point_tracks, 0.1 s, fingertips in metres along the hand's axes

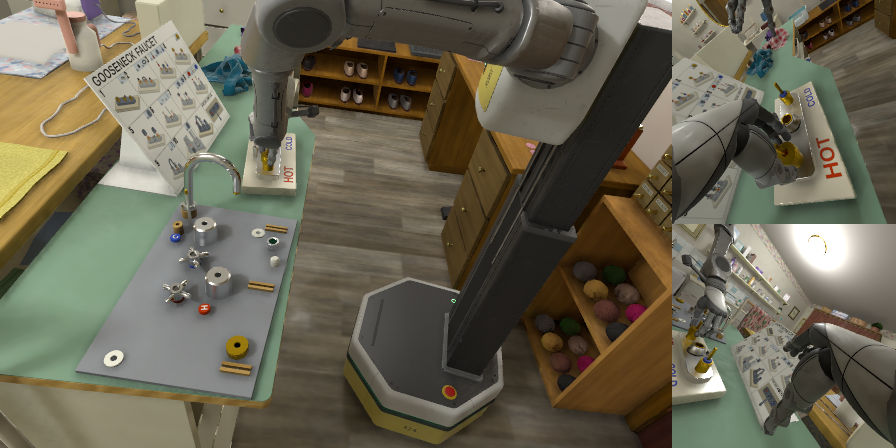R -186 -481 1196, -50 86 13, -44 -12 -89, 104, tips 9 -10 133, 25 112 135, 6 113 135, -11 113 131. L -167 -173 1014, -11 75 65, 35 65 -68, 40, tips 14 -23 134, 26 -79 136, 7 -79 135, -11 -44 71. Base. Camera 1479, 12 -75 -66
0: (291.3, 20.9, 1.180)
1: (283.1, 68.3, 1.251)
2: (258.8, 48.2, 1.141)
3 thumb: (0.009, -0.010, 0.133)
4 index: (0.025, 0.112, 0.135)
5 middle: (0.006, 0.113, 0.135)
6 ring: (-0.011, 0.113, 0.131)
10: (268.2, 108.3, 0.936)
11: (270.9, 159.9, 0.994)
12: (265.1, 147.0, 1.034)
13 thumb: (0.014, -0.023, 0.134)
14 index: (0.026, -0.079, 0.136)
15 middle: (0.007, -0.079, 0.135)
16 ring: (-0.011, -0.044, 0.071)
base: (0.000, 0.000, 0.000)

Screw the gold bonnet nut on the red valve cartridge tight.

0: (291.3, 20.9, 1.182)
1: (283.2, 68.3, 1.253)
2: (258.8, 48.2, 1.142)
5 middle: (0.007, 0.113, 0.135)
10: (268.8, 108.1, 0.937)
11: (275.8, 158.4, 1.002)
12: (260.4, 147.7, 1.030)
13 thumb: (0.014, -0.022, 0.134)
